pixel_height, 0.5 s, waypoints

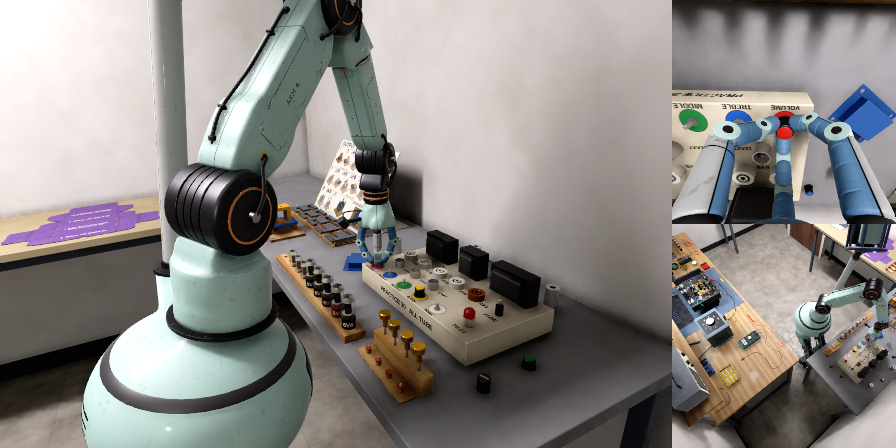R 81 420 909, 0 100 0, 7 0 100, 13, tips 0 -14 144, 13 7 145, -13 7 145. Base. Camera 493, -2 33 94, 100 5 0

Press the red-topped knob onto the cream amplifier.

R377258075501500499487t500503499i495498498m504498498 B500500500
